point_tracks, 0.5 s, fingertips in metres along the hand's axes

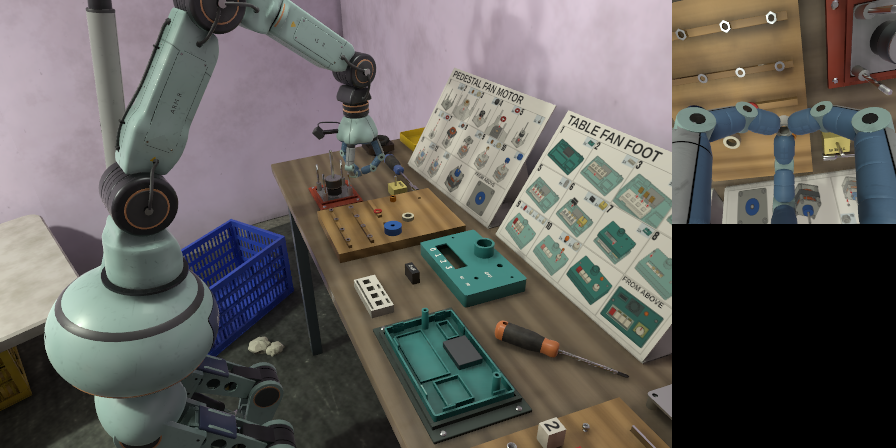R 56 -120 1232, 7 86 50, 40 -48 78, 9, tips 0 -12 132, 11 6 132, -11 6 131. Base. Camera 633, -9 -86 -50
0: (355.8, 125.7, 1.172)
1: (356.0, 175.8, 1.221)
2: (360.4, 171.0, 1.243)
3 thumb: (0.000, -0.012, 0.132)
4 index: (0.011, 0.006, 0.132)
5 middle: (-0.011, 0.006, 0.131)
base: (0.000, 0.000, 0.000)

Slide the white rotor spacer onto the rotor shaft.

0: (331.5, 100.2, 1.241)
1: (333.8, 148.1, 1.292)
2: (335.9, 145.2, 1.309)
3 thumb: (0.000, -0.009, 0.129)
4 index: (0.006, 0.003, 0.128)
5 middle: (-0.006, 0.002, 0.128)
